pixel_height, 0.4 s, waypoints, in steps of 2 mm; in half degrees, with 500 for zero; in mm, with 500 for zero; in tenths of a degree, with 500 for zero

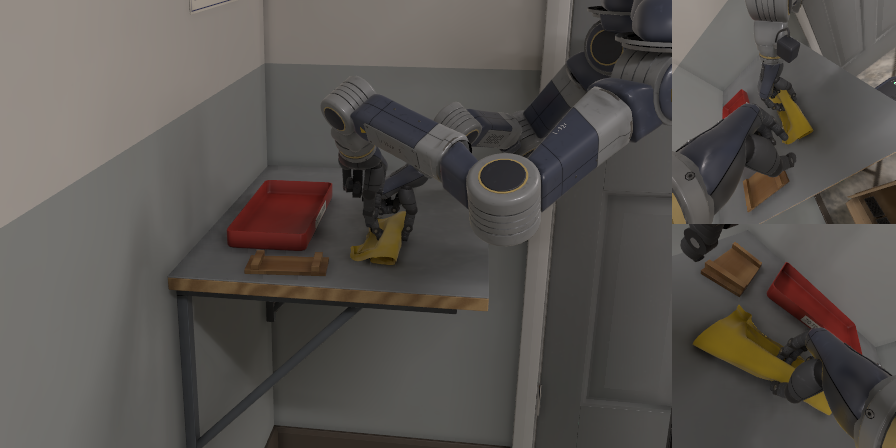R 103 551 1542, 0 100 0, -97 0 22, 29, tips 15 21 125, 24 65 126, 6 65 126, -10 40 63, -21 39 57. L 61 461 1379, 0 100 0, -22 0 -98, 12, tips 15 -28 124, 15 -66 126, 6 -43 74, -10 -40 66, -21 -39 60. Base. Camera 1417, 0 33 95, 100 0 0

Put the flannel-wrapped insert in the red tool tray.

R389220445499500497485t503536487i497480493m499483492r500500495l500501496 L371214478500500500501t500500500i499500500m500500500r500500500l500500500 B500500500
